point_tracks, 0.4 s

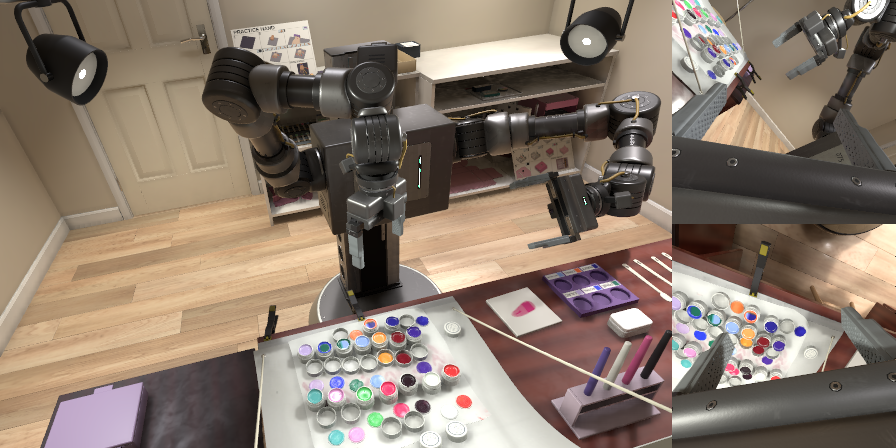R 80 38 753, 9 82 57, 67 -47 58, 110. L 367 -19 779, -97 19 -14, -22 -96 18, 110. Base. Camera 623, -8 -82 -57
0: (376.2, 187.2, 0.685)
1: (355.5, 261.6, 0.716)
2: (398.2, 226.6, 0.791)
10: (581.2, 201.7, 0.796)
11: (515.8, 181.5, 0.791)
12: (536.1, 246.2, 0.768)
base: (0.000, 0.000, 0.000)

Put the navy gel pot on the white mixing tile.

0: (379.1, 192.5, 0.676)
1: (365.3, 261.6, 0.718)
2: (394.9, 236.8, 0.770)
10: (585.9, 207.6, 0.783)
11: (522.7, 197.1, 0.775)
12: (537.0, 242.7, 0.759)
